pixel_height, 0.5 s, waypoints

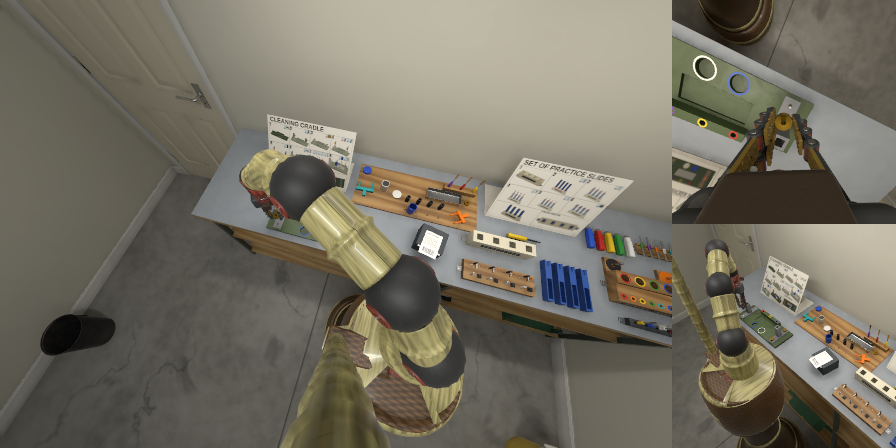R -259 883 417, 2 100 -1, -98 2 -21, 25. Base. Camera 1015, 0 92 39, 100 0 0

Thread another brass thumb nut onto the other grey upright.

R275220073500489501492 B500500500
